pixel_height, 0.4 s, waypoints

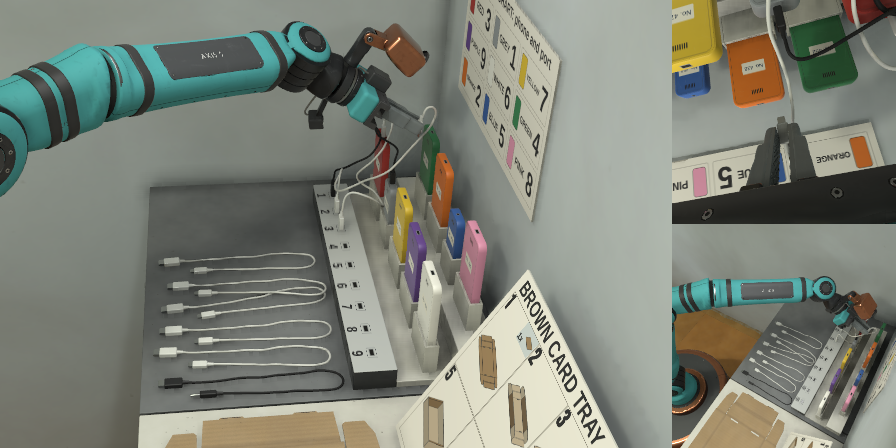R 148 724 1368, 84 53 11, -13 0 99, 11. Base. Camera 976, 2 56 83, 100 -3 0

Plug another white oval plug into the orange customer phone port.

R440140235502500489489 B500500500
